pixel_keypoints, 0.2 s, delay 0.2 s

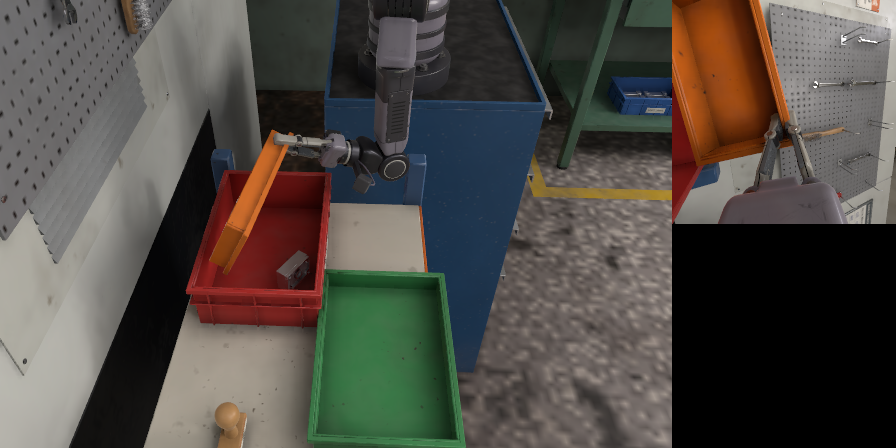R -86 -129 918, -90 -8 -43, 40 -52 -75, 4. Camera 726, 0 -74 -67

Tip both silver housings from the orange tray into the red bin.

R519372482448374491450361495
